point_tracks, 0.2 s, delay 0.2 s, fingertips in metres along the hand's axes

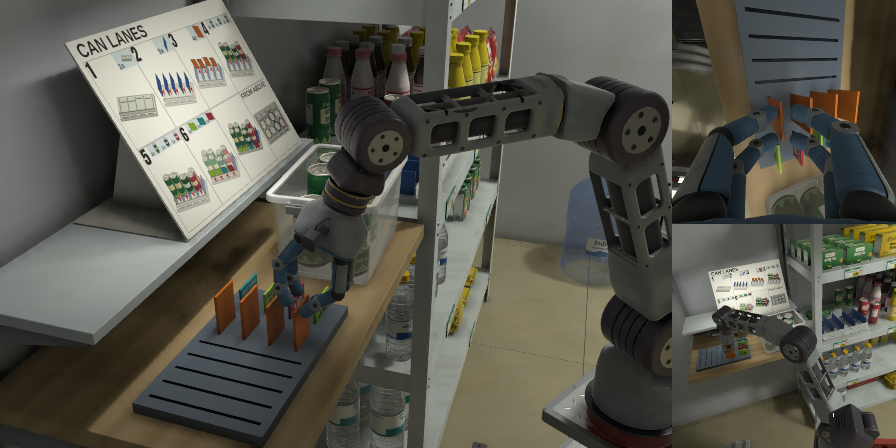R -45 101 969, -36 84 41, -87 -46 19, 13, tips 19 -14 146, 18 15 147, -18 14 146, -18 -15 146. Base. Camera 600, -1 -90 -44
0: (333.4, 222.9, 0.920)
1: (312.4, 302.2, 0.966)
2: (291.7, 290.6, 0.972)
3 thumb: (0.019, -0.014, 0.146)
4 index: (0.018, 0.015, 0.147)
5 middle: (-0.018, 0.014, 0.146)
6 ring: (-0.018, -0.015, 0.146)
base: (0.000, 0.000, 0.000)

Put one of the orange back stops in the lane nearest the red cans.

0: (333.5, 233.9, 0.924)
1: (312.6, 312.3, 0.970)
2: (291.9, 300.6, 0.976)
3 thumb: (0.019, -0.015, 0.146)
5 middle: (-0.018, 0.015, 0.146)
